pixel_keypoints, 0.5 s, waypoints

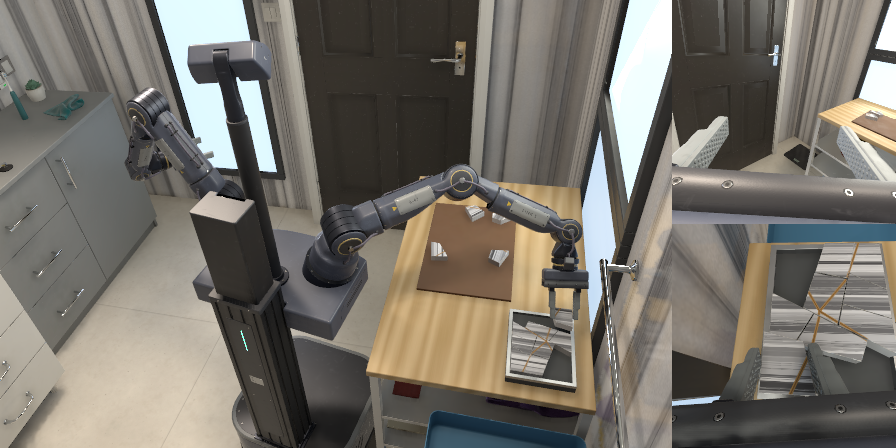R 612 243 1531, -2 100 1, -98 -2 18, 47. L -446 -258 1923, 86 -34 39, 51 49 -71, 110. Base. Camera 2060, -10 -76 -64

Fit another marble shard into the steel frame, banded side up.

R725574505735640506713638505 L333400500374396500361374500 B500500500
